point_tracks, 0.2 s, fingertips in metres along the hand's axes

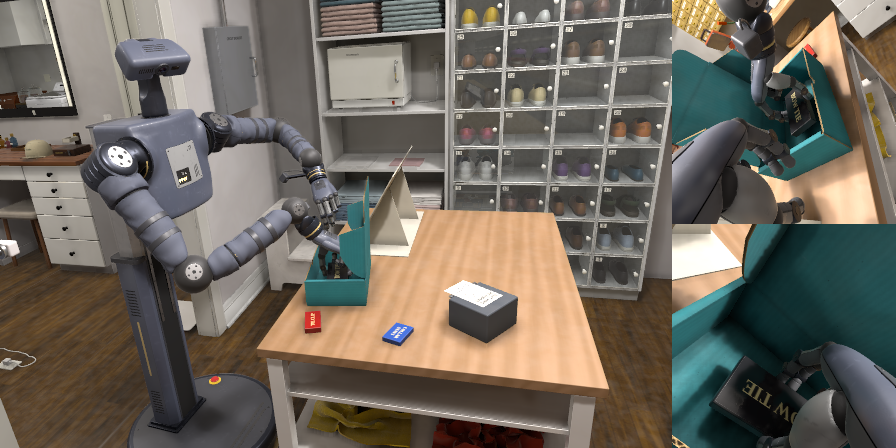R 6 134 1436, 7 93 35, 100 -6 -2, 54, tips 16 10 124, 24 80 125, 7 79 125, -11 42 56, -22 42 51. L -23 -7 1595, 33 91 25, -12 -22 97, 30, tips 15 -24 124, 24 -70 125, 6 -70 125, -10 -40 66, -22 -39 60. Base. Camera 1523, -7 -93 -36
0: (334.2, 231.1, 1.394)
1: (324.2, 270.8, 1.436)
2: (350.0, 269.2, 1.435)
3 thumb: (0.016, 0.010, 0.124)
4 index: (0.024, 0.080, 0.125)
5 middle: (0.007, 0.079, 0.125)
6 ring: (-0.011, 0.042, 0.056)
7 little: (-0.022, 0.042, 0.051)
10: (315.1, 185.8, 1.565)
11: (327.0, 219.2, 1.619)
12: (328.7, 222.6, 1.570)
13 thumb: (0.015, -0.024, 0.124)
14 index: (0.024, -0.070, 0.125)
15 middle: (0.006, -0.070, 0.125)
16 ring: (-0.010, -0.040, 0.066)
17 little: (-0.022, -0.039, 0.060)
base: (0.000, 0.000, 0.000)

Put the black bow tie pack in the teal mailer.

0: (335.2, 237.2, 1.399)
1: (328.1, 276.4, 1.443)
2: (348.7, 275.2, 1.440)
3 thumb: (0.016, 0.022, 0.123)
4 index: (0.024, 0.074, 0.125)
5 middle: (0.006, 0.073, 0.124)
6 ring: (-0.011, 0.043, 0.056)
7 little: (-0.021, 0.041, 0.052)
10: (315.1, 185.8, 1.565)
11: (327.0, 219.2, 1.619)
12: (328.8, 222.7, 1.570)
17 little: (-0.021, -0.039, 0.060)
